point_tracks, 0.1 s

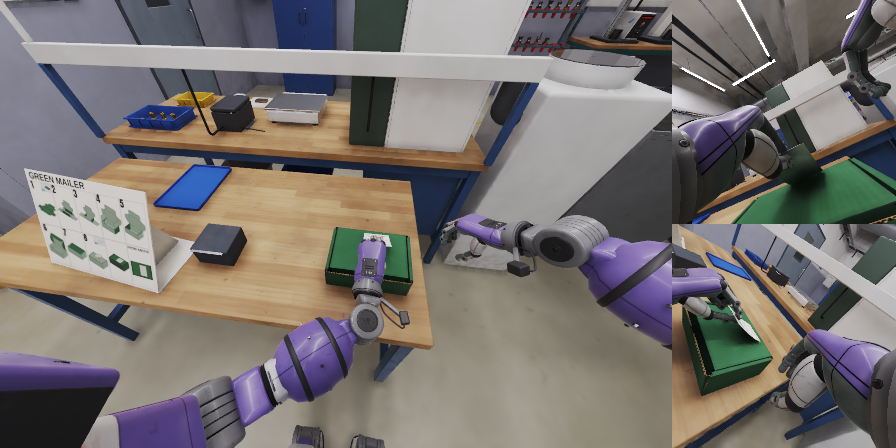R 294 61 561, -8 56 83, -45 -76 47, 31, tips 15 24 124, 21 70 125, 4 70 125, -12 70 121. L 114 56 605, 22 -24 95, 0 97 25, 0, tips 17 -42 122, 17 -51 124, 6 -45 63, -10 -44 56. Base. Head 7 47. Camera 626, 0 -68 -73
0: (482.2, 220.2, 0.462)
1: (459.5, 255.9, 0.549)
2: (445.3, 239.2, 0.573)
3: (0.015, 0.024, 0.124)
4: (0.021, 0.070, 0.125)
5: (0.004, 0.070, 0.125)
6: (-0.012, 0.070, 0.121)
10: (374.8, 261.4, 0.492)
11: (377.0, 247.1, 0.608)
12: (377.4, 240.1, 0.603)
13: (0.017, -0.042, 0.122)
14: (0.017, -0.051, 0.124)
15: (0.006, -0.045, 0.063)
16: (-0.010, -0.044, 0.056)
base: (0.000, 0.000, 0.000)
head: (0.127, 0.823)

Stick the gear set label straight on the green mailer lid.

0: (482.1, 220.2, 0.462)
1: (459.5, 255.9, 0.549)
2: (445.2, 239.2, 0.573)
3: (0.015, 0.023, 0.124)
5: (0.004, 0.070, 0.126)
10: (373.6, 267.6, 0.495)
11: (376.1, 252.1, 0.611)
12: (376.4, 245.2, 0.606)
13: (0.023, -0.057, 0.115)
14: (0.019, -0.038, 0.117)
16: (-0.010, -0.044, 0.055)
head: (0.124, 0.823)
